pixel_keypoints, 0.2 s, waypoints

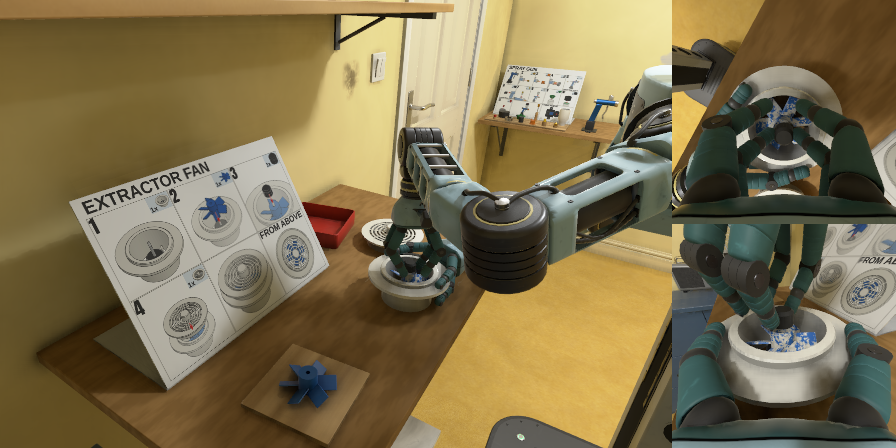R 152 101 872, -81 34 -48, -59 -38 71, 112, tips 20 -68 130, 19 70 129, -19 70 130, -19 -70 129. L 142 79 829, -1 96 27, -100 0 -5, 23, tips 18 19 131, 19 -19 131, -19 -17 130, -19 17 130. Base. Camera 520, 2 -89 -45

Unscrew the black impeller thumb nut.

R617543502601603503553556502t498501500i500500500m500501500r500500500 L578467498571566489589554518i500500500m500517493r500482492
